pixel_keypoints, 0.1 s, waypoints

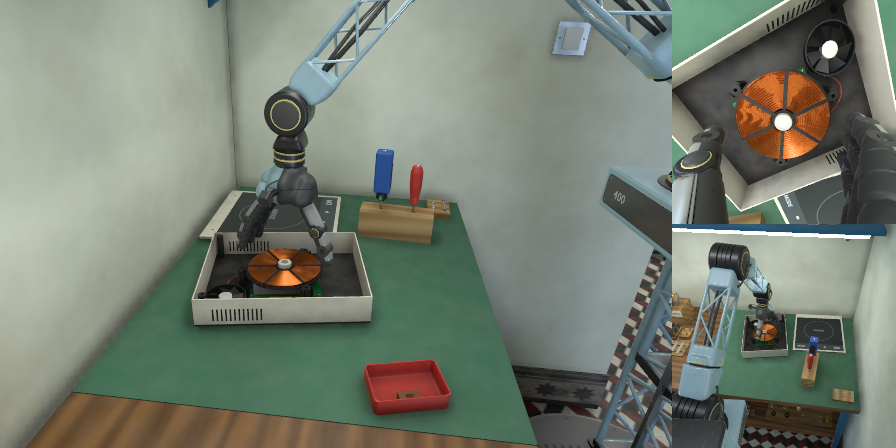R -101 43 968, -7 90 43, -91 -24 35, 152, tips 0 -92 176, 30 91 178, 0 91 178, -30 90 178. Base. Camera 557, 4 -90 -43

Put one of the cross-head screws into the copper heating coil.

R451433488488531490415500490t500500500i500500500m500501501r500500500
